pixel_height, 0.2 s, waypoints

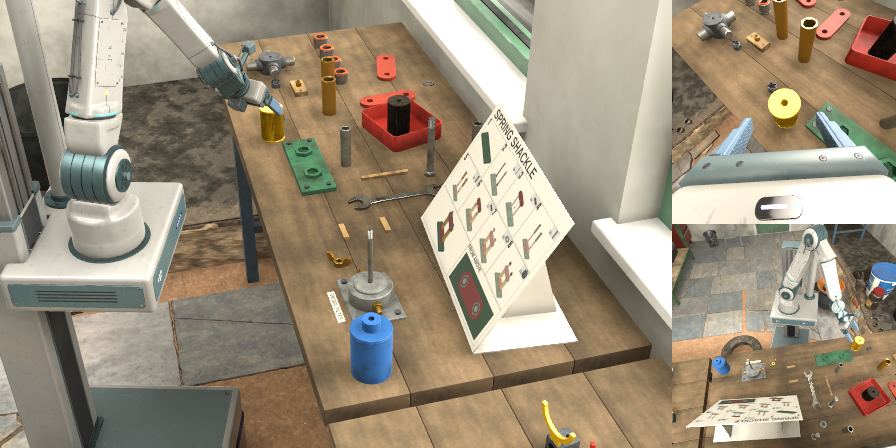R -204 1020 1929, 32 73 60, 88 0 -47, 91. Base. Camera 1129, -1 58 82, 100 2 0

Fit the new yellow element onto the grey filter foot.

R259105109500500500500 B500500500
